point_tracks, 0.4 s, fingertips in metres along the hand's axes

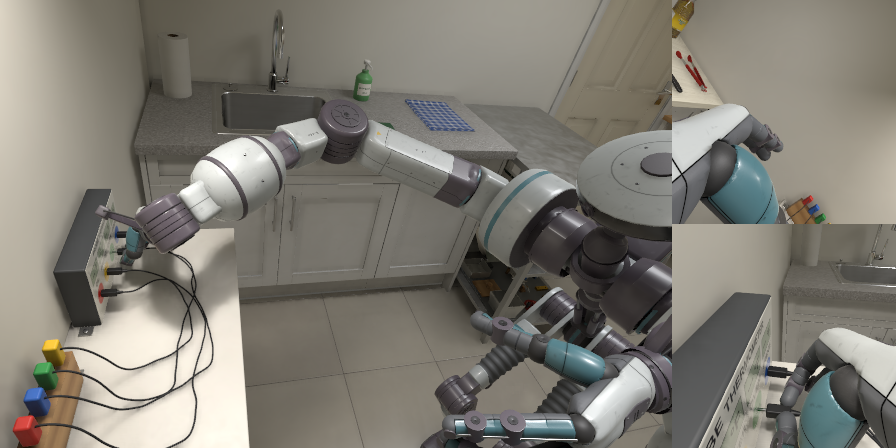R -454 64 910, -60 66 46, -8 -62 78, 0, tips 24 43 133, 28 70 136, 9 56 78. L 144 154 431, -90 -19 38, 42 -54 73, 119, tips 21 14 152, 30 -130 154, 6 -130 154. Base. Camera 1612, 14 -79 -60
0: (150.1, 215.6, 0.855)
1: (127.2, 255.0, 0.902)
2: (130.0, 248.9, 0.918)
3 thumb: (0.024, 0.043, 0.133)
4 index: (0.028, 0.070, 0.136)
5 middle: (0.009, 0.056, 0.078)
10: (606.6, 412.9, 0.385)
11: (484.0, 323.3, 0.482)
12: (460.0, 432.0, 0.381)
13 thumb: (0.021, 0.014, 0.152)
14 index: (0.030, -0.130, 0.154)
15 middle: (0.006, -0.130, 0.154)
base: (0.000, 0.000, 0.000)

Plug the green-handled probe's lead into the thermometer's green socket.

0: (149.0, 215.9, 0.854)
1: (126.1, 255.4, 0.901)
2: (128.9, 249.2, 0.917)
3 thumb: (0.025, 0.054, 0.128)
4 index: (0.029, 0.059, 0.130)
10: (606.5, 413.5, 0.385)
11: (483.8, 323.7, 0.482)
12: (459.7, 432.5, 0.381)
